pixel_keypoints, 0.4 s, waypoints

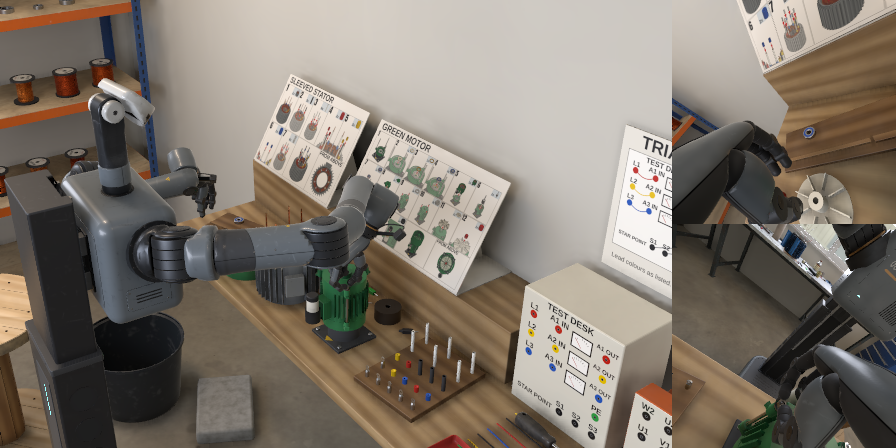R 23 152 2024, -1 87 49, -87 24 -44, 0, tips 17 34 108, 25 56 109, 6 45 64, -14 43 57. L -390 -46 2524, 0 88 48, -21 46 -86, 36, tips 17 -20 123, 26 -73 125, 6 -73 125, -13 -40 67. Base. Camera 1292, 0 -88 -48

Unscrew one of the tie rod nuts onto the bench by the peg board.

R509527501514591500503592502t500497500i500504500m500500500r500500501 L367421500366483499374468502t500500500i500501500m500500500r500500500 B500500500
